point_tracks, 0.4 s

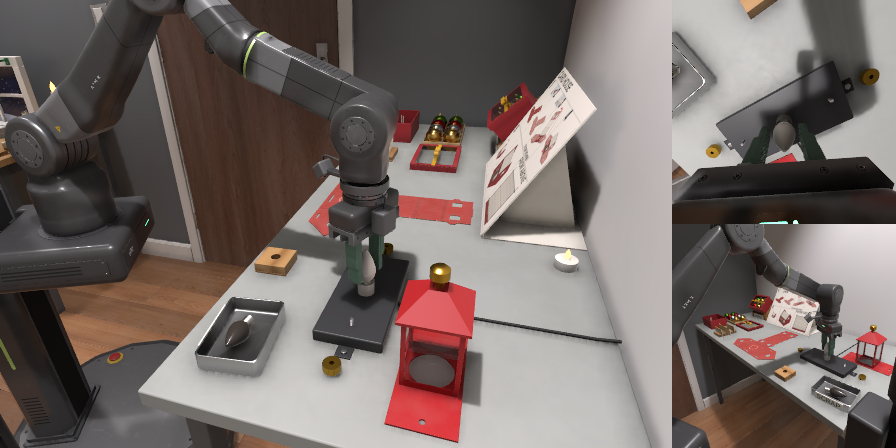R 46 69 688, 4 88 47, 66 -38 65, 40. Base. Camera 451, -4 -88 -47
0: (363.8, 197.2, 0.631)
1: (352.5, 275.7, 0.668)
2: (376.2, 258.5, 0.707)
base: (0.000, 0.000, 0.000)

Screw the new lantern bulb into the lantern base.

0: (364.6, 196.5, 0.632)
1: (358.7, 273.6, 0.671)
2: (371.3, 259.5, 0.705)
